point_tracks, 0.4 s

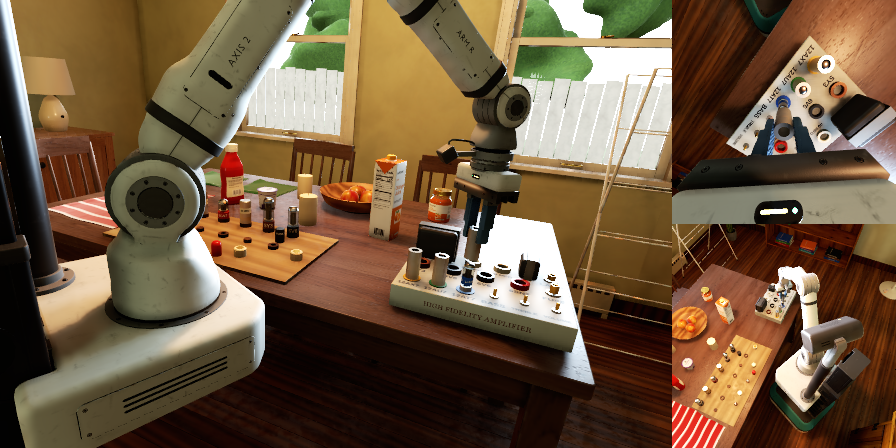R 254 18 720, -7 94 33, -36 -33 87, 26. Base. Camera 400, 6 -94 -32
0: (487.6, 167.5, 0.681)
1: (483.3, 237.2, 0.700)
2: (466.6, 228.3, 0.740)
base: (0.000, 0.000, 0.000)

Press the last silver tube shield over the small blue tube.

0: (486.9, 170.5, 0.683)
1: (478.1, 237.4, 0.713)
2: (470.8, 233.5, 0.730)
